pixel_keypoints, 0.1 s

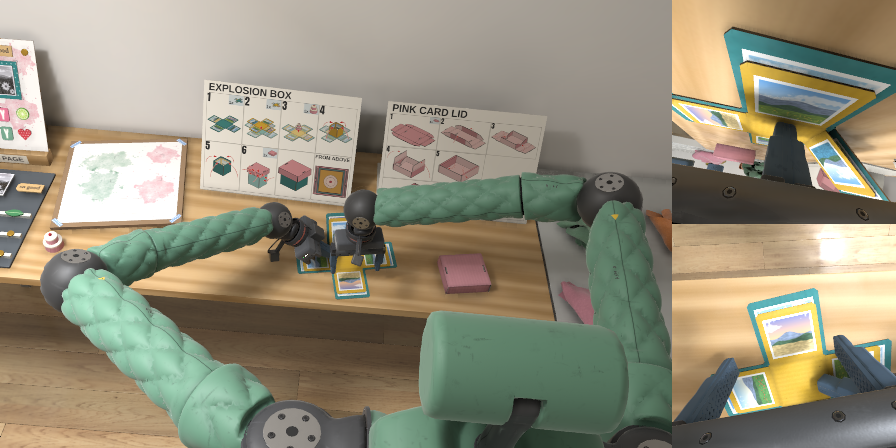R 48 104 1576, -6 65 75, -99 5 -13, 99. L -9 79 1653, 67 42 62, -12 -76 64, 0. Base. Camera 1314, 6 -66 -75

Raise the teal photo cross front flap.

R522546493541589493493594493 L464518502495542503496551502
